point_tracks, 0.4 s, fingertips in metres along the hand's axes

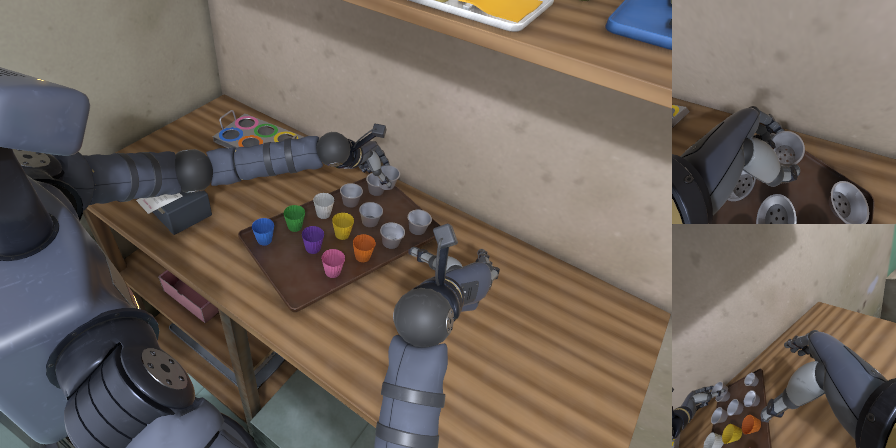R 188 52 792, -13 -30 94, 98 8 16, 96, tips 15 -12 123, 21 106 124, 4 106 125, -13 107 122, -28 104 102. L 128 -125 1196, 60 59 55, -6 71 -70, 34, tips 15 -14 124, 15 -81 125, 6 -44 72, -10 -40 64, -22 -39 58. Base. Camera 863, 3 -70 -71
0: (478.4, 284.9, 0.679)
1: (414.9, 251.7, 0.783)
2: (481.0, 256.5, 0.801)
3 thumb: (0.015, -0.012, 0.123)
4 index: (0.021, 0.106, 0.124)
5 middle: (0.004, 0.106, 0.125)
6 ring: (-0.013, 0.107, 0.122)
7 little: (-0.028, 0.104, 0.102)
10: (359.1, 140.2, 1.130)
11: (386.5, 179.9, 1.177)
12: (386.1, 166.3, 1.214)
13 thumb: (0.015, -0.014, 0.124)
14 index: (0.015, -0.081, 0.125)
15 middle: (0.006, -0.044, 0.072)
16 ring: (-0.010, -0.040, 0.064)
17 little: (-0.022, -0.039, 0.058)
base: (0.000, 0.000, 0.000)

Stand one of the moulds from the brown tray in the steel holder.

0: (478.1, 284.6, 0.679)
1: (414.7, 251.5, 0.783)
2: (480.9, 256.3, 0.802)
10: (328.1, 116.9, 1.160)
11: (356.2, 155.8, 1.210)
12: (356.0, 143.8, 1.245)
13 thumb: (0.015, -0.016, 0.124)
14 index: (0.015, -0.079, 0.125)
15 middle: (0.006, -0.044, 0.073)
17 little: (-0.021, -0.039, 0.058)
